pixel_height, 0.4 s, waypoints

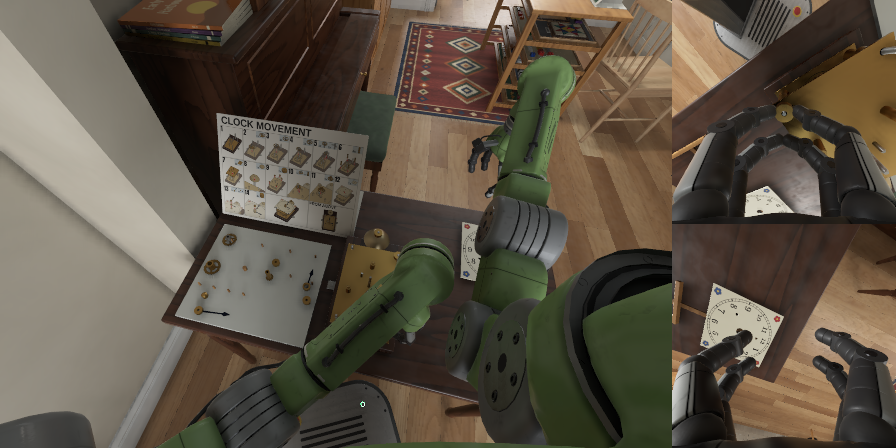R 382 545 511, 0 100 0, -21 0 98, 69, tips 18 -43 146, 18 43 147, -18 43 147, -18 -43 147. L 125 635 182, 0 100 0, -69 0 73, 15, tips 19 16 147, 18 -16 146, -18 -6 143, -18 6 143. Base. Camera 749, 0 82 57, 100 0 0

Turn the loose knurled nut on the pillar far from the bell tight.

R486178204500500502499i500500500m500500500r500500500 L397328114499604500485t499494498i500506498m500497501r500503501 B500500500
